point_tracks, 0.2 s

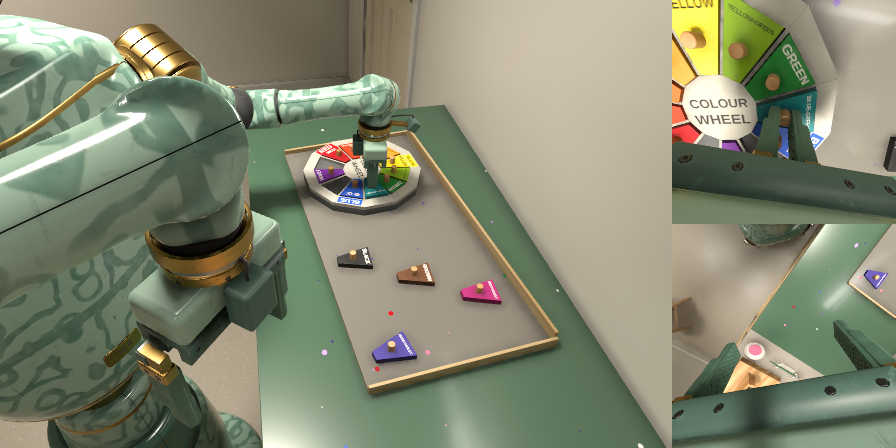R -87 111 433, 2 74 67, 51 -58 63, 110. L 81 -98 1139, 0 74 67, 1 67 -74, 11. Base. Camera 749, -1 -74 -67
0: (206.8, 254.1, 0.353)
1: (179.7, 414.7, 0.392)
2: (277.0, 300.7, 0.474)
10: (373.4, 133.8, 1.058)
11: (371.2, 183.7, 1.127)
12: (370.4, 175.3, 1.151)
base: (0.000, 0.000, 0.000)

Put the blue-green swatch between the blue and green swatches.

0: (206.4, 254.5, 0.353)
1: (179.7, 415.1, 0.392)
2: (277.0, 300.9, 0.474)
10: (373.1, 135.5, 1.061)
11: (370.9, 183.7, 1.135)
12: (370.3, 178.2, 1.150)
